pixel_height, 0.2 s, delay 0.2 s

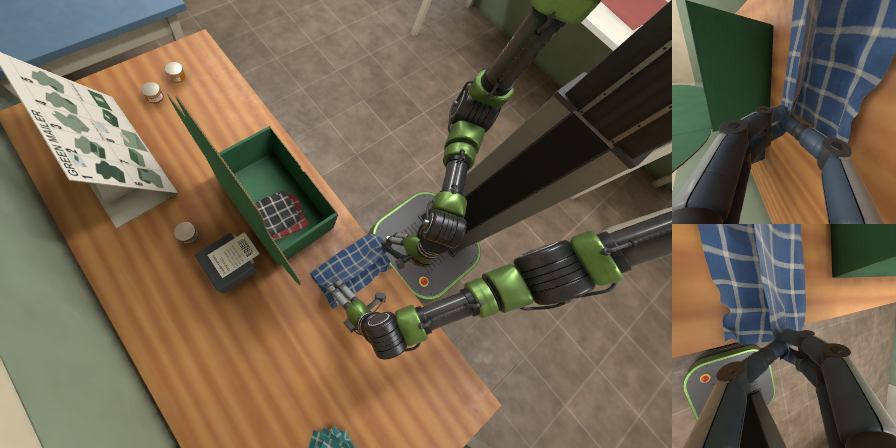R 262 871 231, -44 85 28, -48 -49 73, 0, tips 0 -6 146, 12 6 147, -12 3 148. L 100 870 110, -50 55 67, 33 84 -43, 0, tips 0 6 146, 12 -4 147, -12 -4 148. Base. Camera 934, 11 94 32, 99 -12 0

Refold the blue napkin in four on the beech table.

R391256032504501500501t500512495i500491496m500491496 L337296037498500498500t500488495i500507497m500512495 B500500500
